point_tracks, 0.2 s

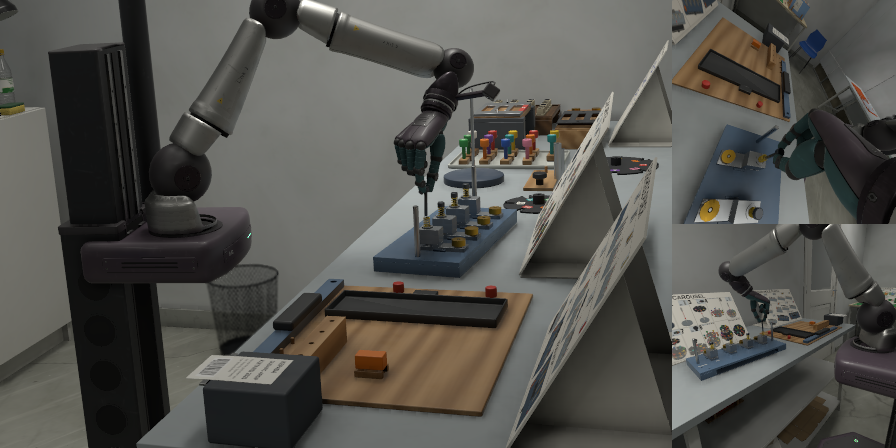R 164 -70 1890, 1 98 20, -64 17 -75, 2, tips 15 34 124, 16 57 125, 7 44 63, -10 42 56, -22 41 51. Base. Camera 568, -6 -97 -25
0: (424.4, 119.4, 1.866)
1: (427.7, 184.0, 1.899)
2: (420.8, 185.6, 1.882)
3: (0.015, 0.034, 0.124)
4: (0.016, 0.057, 0.125)
5: (0.007, 0.044, 0.063)
6: (-0.010, 0.042, 0.056)
7: (-0.022, 0.041, 0.051)
base: (0.000, 0.000, 0.000)

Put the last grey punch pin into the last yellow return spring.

0: (423.6, 120.0, 1.863)
1: (427.4, 184.5, 1.896)
2: (421.1, 186.2, 1.882)
3: (0.016, 0.049, 0.119)
4: (0.018, 0.043, 0.120)
5: (0.006, 0.044, 0.063)
6: (-0.010, 0.042, 0.057)
7: (-0.021, 0.041, 0.052)
